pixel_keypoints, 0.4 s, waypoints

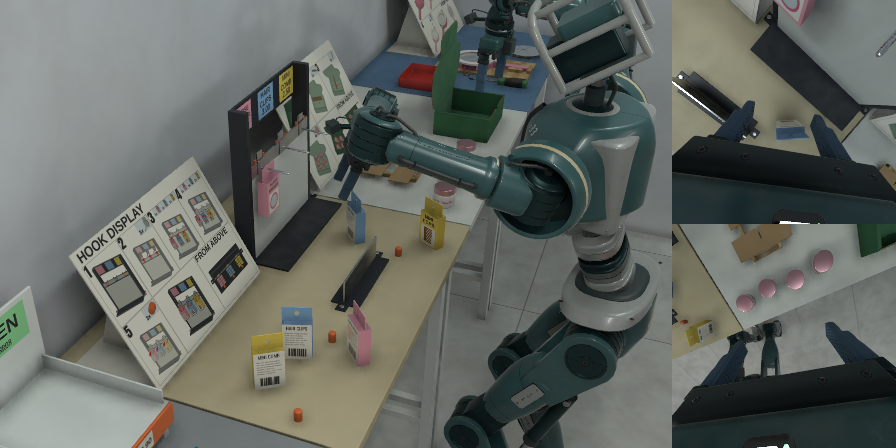R 382 -358 2053, -6 84 54, 53 -43 73, 110. L 13 -89 1876, -39 81 43, -11 -51 85, 79. Base. Camera 1056, 1 -86 -52

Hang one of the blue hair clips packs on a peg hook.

R660214500 L544373529515428521532456525 B500500500
